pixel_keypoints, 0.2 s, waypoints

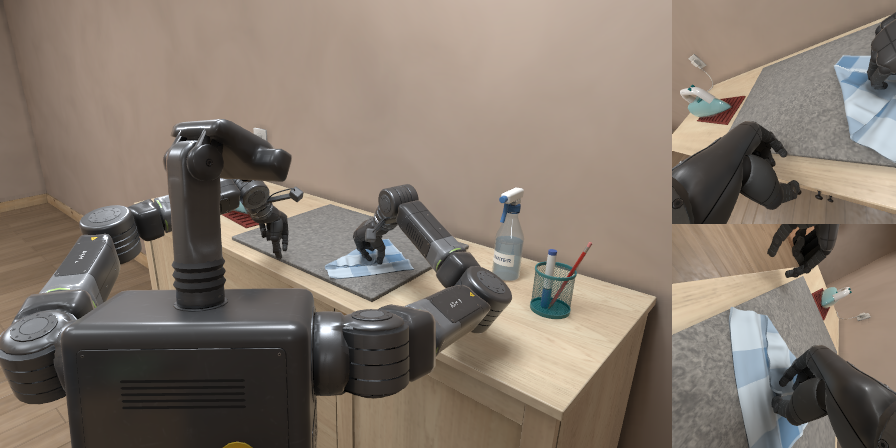R 99 89 1289, 25 78 58, -79 -18 59, 7, tips 15 32 124, 15 63 125, 7 43 74, -10 40 66, -22 39 59. L -139 67 1273, 12 94 32, -16 34 -93, 23, tips 15 -20 124, 15 -73 126, 6 -44 75, -10 -40 66, -21 -39 60. Camera 566, -2 -94 -35

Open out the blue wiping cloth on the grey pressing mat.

R526496502539551504533548500t500507500i501494500m500500500r500500500l500500500 L438471500443542500447533500t500500500i499499500m500500500r500500499l500500500
